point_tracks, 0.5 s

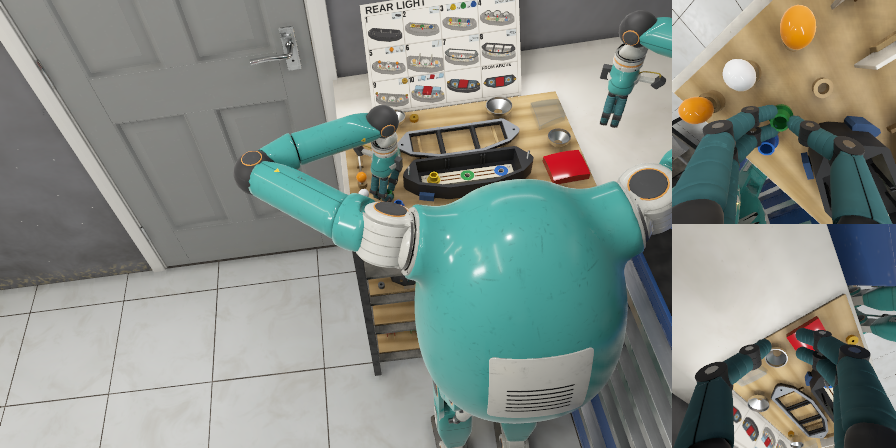R 640 -255 1432, 12 59 79, -40 76 -51, 27, tips 0 -23 145, 12 21 147, -12 21 146. L 131 -83 1533, 13 60 79, 55 -71 45, 9, tips 0 12 143, 12 -15 146, -12 -13 145. Base. Camera 2099, -12 -60 -79
0: (623.2, 72.8, 1.336)
1: (612.1, 106.8, 1.444)
2: (608.5, 120.3, 1.420)
3: (0.000, -0.023, 0.145)
4: (0.012, 0.021, 0.147)
5: (-0.012, 0.021, 0.146)
10: (384.7, 156.5, 1.438)
11: (390.7, 185.7, 1.540)
12: (384.8, 193.6, 1.526)
13: (0.000, 0.012, 0.143)
14: (0.012, -0.015, 0.146)
15: (-0.012, -0.013, 0.145)
base: (0.000, 0.000, 0.000)

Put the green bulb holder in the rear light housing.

0: (623.2, 72.9, 1.337)
1: (612.1, 106.8, 1.444)
2: (608.5, 120.4, 1.420)
3: (0.000, -0.022, 0.145)
10: (384.2, 152.1, 1.426)
11: (389.4, 183.0, 1.525)
12: (385.3, 188.5, 1.516)
13: (0.000, -0.006, 0.134)
14: (0.012, 0.003, 0.138)
15: (-0.012, 0.002, 0.139)
